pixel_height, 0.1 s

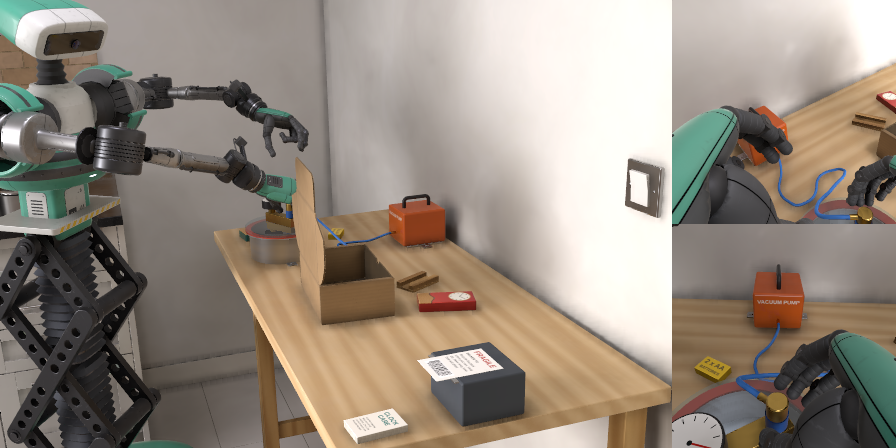R -139 526 1908, 12 81 57, 99 -12 -3, 35, tips 15 22 124, 21 72 125, 4 71 125, -13 69 121, -28 70 109. L -145 396 2010, 17 82 -55, -98 21 0, 59, tips 15 -10 124, 23 -84 125, 6 -84 125, -10 -40 66, -21 -39 59. Base. Camera 659, -1 29 96, 100 4 0

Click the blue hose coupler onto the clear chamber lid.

R289205135500500500498t500501501i501499500m500499500r500501500l500502500 L286148262500500500501t500500500i500499500m500500500r500500500l500500500 B500500500
